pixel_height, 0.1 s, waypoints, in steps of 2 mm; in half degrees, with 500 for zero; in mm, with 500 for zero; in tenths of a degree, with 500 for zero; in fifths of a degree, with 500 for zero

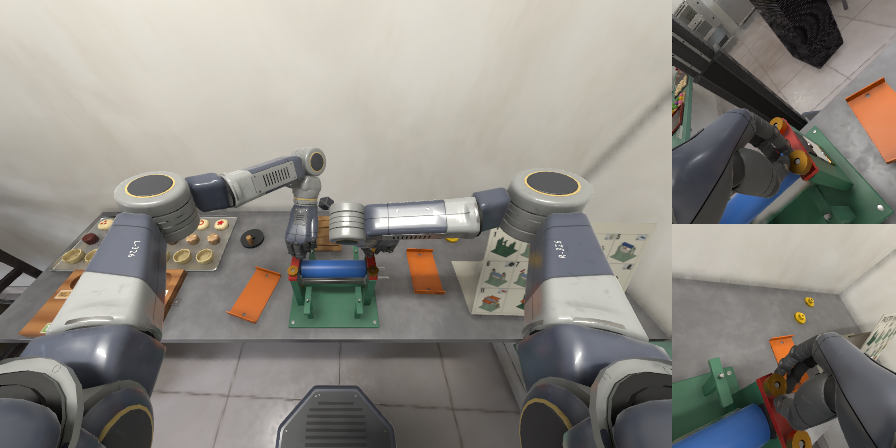R 96 506 357, 0 100 1, 76 -1 64, 9, tips 11 35 122, 23 65 125, 6 54 121, -10 43 56, -22 42 51. L -100 505 357, 3 100 -1, 18 1 98, 0, tips 15 -52 118, 22 -58 125, 4 -51 122, -10 -43 56, -22 -41 51. Base. Head 0 48. Camera 1524, -1 74 67, 100 1 0

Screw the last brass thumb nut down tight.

R369248509499500500492t504506499i499495499m500501500r500499500l501498502 L295247509501499503500t501510503i501503498m501495501r500501502l501501501 B501500500 E502500
